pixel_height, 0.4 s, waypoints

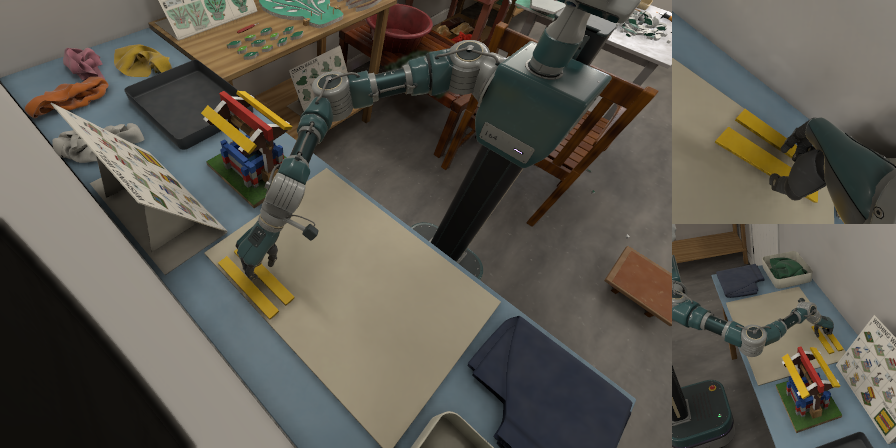R -136 789 404, 1 100 -1, -70 0 -72, 21, tips 15 21 125, 15 72 126, 7 44 74, -10 40 66, -21 40 59. Base. Camera 835, 5 82 57, 100 -6 0

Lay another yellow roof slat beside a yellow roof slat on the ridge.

R262271023501499501499t500500500i500500500m500500499r500500500l500500500 B500500500
